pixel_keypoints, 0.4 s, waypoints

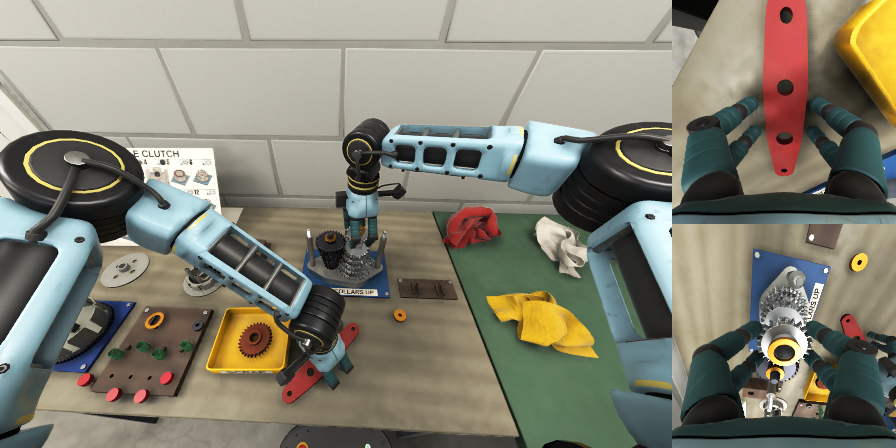R 52 22 533, 0 71 70, 16 70 -70, 44, tips 19 -30 131, 19 30 131, -19 30 131, -19 -31 131. L -26 290 483, 0 71 70, -68 -52 52, 53, tips 19 35 131, 19 -35 131, -19 -35 131, -19 35 131. Base. Head -2 45. Camera 561, 0 -71 -70

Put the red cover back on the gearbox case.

R524459522519507509522529529t499510498i500484496m501484496r501517496 L485670503476678506500722499t501501500i500498501m500499500r500501500 B500500500
